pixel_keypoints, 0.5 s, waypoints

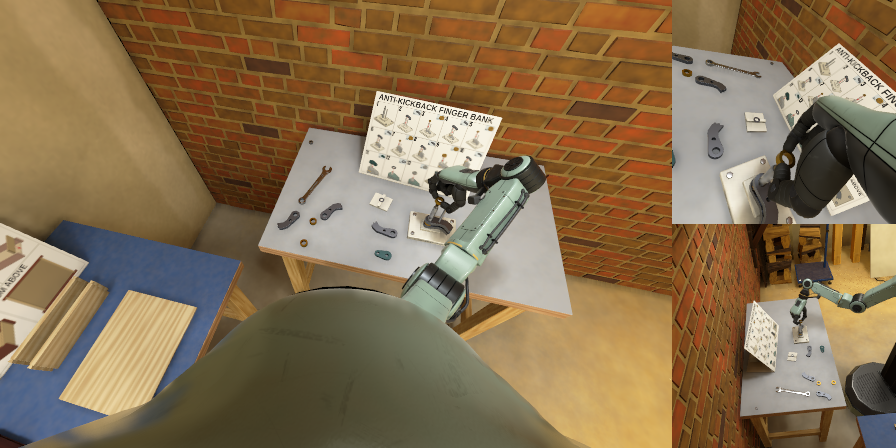R 313 -67 879, -13 56 82, -44 -77 46, 9, tips 22 36 128, 24 74 130, 8 54 76, -13 52 68. Base. Camera 1709, 0 -53 -85

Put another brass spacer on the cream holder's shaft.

R611441543599481545595474540t501507497i501494497m500500500r500500500 B500500500
